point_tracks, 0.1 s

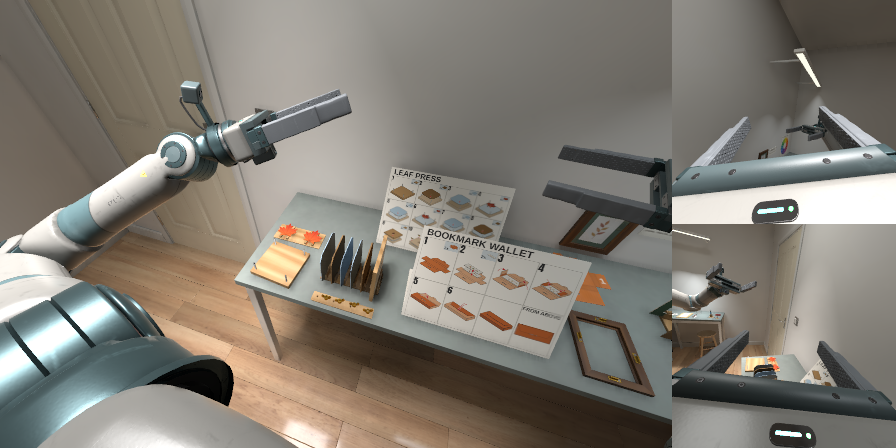R 376 -90 462, -78 -36 51, 62 -55 56, 128. L 2 -188 428, 94 -32 -10, 6 47 -88, 128. Base. Camera 833, 0 -72 -70
0: (660.6, 190.8, 0.401)
1: (552.7, 190.6, 0.421)
2: (568.0, 151.0, 0.504)
10: (265.0, 128.1, 0.441)
11: (340.2, 105.6, 0.363)
12: (333.6, 97.2, 0.493)
base: (0.000, 0.000, 0.000)

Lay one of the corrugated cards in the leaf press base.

0: (660.5, 190.9, 0.401)
1: (552.7, 190.6, 0.421)
2: (568.0, 151.0, 0.503)
10: (275.0, 140.6, 0.483)
11: (343.1, 102.1, 0.412)
12: (326.0, 103.3, 0.546)
